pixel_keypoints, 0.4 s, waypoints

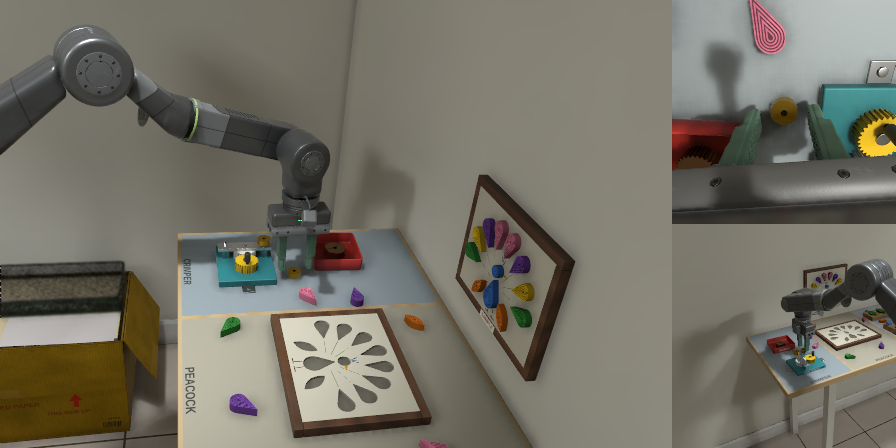R -79 75 1199, -10 88 47, -95 6 -31, 43. Camera 680, 10 -87 -48

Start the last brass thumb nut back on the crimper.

R462487508473566506442569508
